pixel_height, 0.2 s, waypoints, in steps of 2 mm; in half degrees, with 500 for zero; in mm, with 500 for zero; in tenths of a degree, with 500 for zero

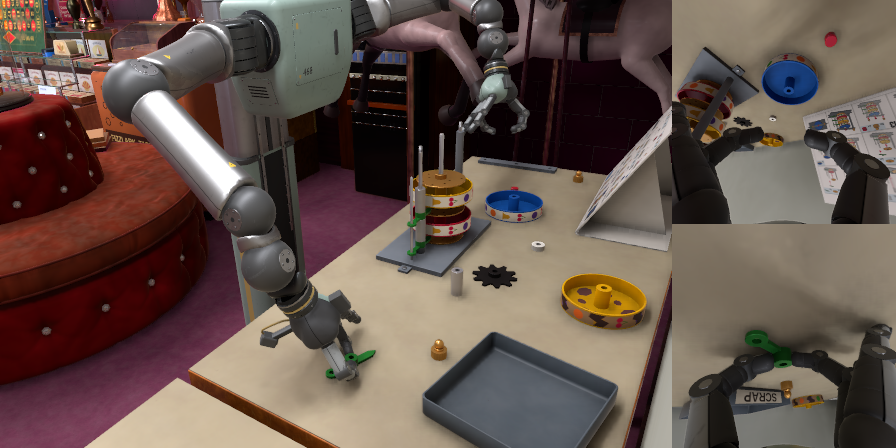R -9 578 693, 47 87 13, -11 -8 99, 15, tips 0 -18 129, 23 95 135, 0 14 131, -23 89 139. L 395 404 1317, 4 86 -51, 97 8 21, 42, tips 0 31 129, 23 -102 129, 0 -29 130, -23 -99 132. Base. Camera 1385, -3 43 90, 100 6 0

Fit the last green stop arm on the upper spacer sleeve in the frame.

R352355409499500499486t500517489i500494504m500473480r500495503 L503132491t500500500i500500500m500499500r500496496 B500500500
